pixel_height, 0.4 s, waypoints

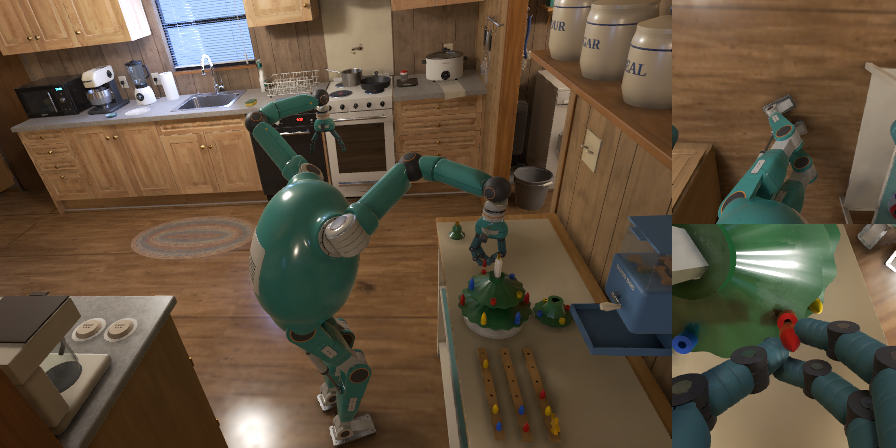R 361 822 1036, -6 100 -4, -85 -3 53, 0, tips 0 -6 144, 12 14 146, -12 -1 143. L -124 731 1826, 0 100 0, 99 0 -14, 126, tips 0 75 145, 12 -74 147, -12 -74 147. Base. Camera 1000, -6 53 85, 99 12 0

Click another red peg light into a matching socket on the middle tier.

R485266154500500500500t500518490i500475487m500490495 L327148270
